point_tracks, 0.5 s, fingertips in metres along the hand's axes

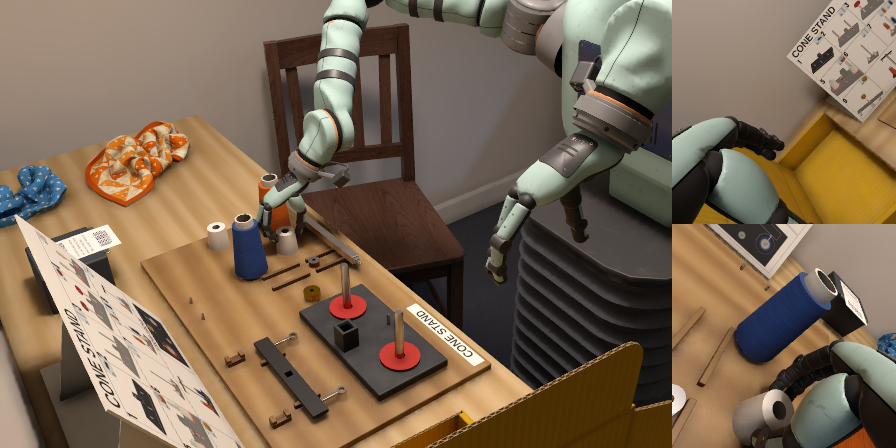R -91 16 1276, 7 84 54, -96 19 -18, 31, tips 13 16 104, 20 58 105, 6 61 105. L 185 24 656, 7 84 54, 88 -30 36, 81, tips 13 10 103, 18 -89 104, 3 -90 105. Base. Camera 747, -6 -84 -54
0: (276.1, 172.9, 1.211)
1: (297.6, 229.2, 1.280)
2: (269.6, 234.8, 1.271)
3 thumb: (0.013, 0.016, 0.104)
4 index: (0.020, 0.058, 0.105)
5 middle: (0.006, 0.061, 0.105)
10: (550.5, 129.7, 0.591)
11: (579.8, 232.1, 0.674)
12: (493.6, 266.8, 0.638)
13 thumb: (0.013, 0.010, 0.103)
14 index: (0.018, -0.089, 0.104)
15 middle: (0.003, -0.090, 0.105)
base: (0.000, 0.000, 0.000)

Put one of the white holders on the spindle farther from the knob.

0: (276.1, 173.0, 1.211)
1: (292.9, 230.2, 1.279)
2: (274.3, 233.9, 1.273)
3 thumb: (0.013, 0.025, 0.103)
4 index: (0.020, 0.056, 0.104)
5 middle: (0.005, 0.056, 0.104)
10: (550.3, 129.9, 0.591)
11: (579.5, 232.2, 0.674)
12: (493.3, 266.8, 0.638)
